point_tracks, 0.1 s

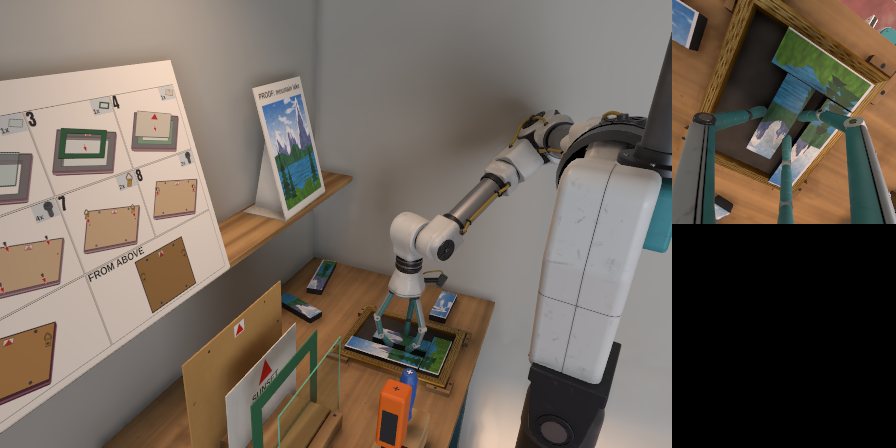R 157 283 1229, -3 91 41, -42 36 -83, 47, tips 0 -36 199, 21 17 198, -21 17 198. Base. Camera 775, 3 -91 -40
0: (404.4, 298.2, 1.180)
1: (404.6, 333.1, 1.257)
2: (395.9, 348.5, 1.201)
3: (0.000, -0.036, 0.199)
4: (0.021, 0.017, 0.198)
5: (-0.021, 0.017, 0.198)
base: (0.000, 0.000, 0.000)

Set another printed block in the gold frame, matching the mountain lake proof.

0: (404.6, 297.6, 1.179)
1: (405.0, 332.0, 1.258)
2: (395.8, 348.4, 1.199)
3: (0.000, -0.038, 0.199)
4: (0.023, 0.017, 0.198)
5: (-0.023, 0.018, 0.199)
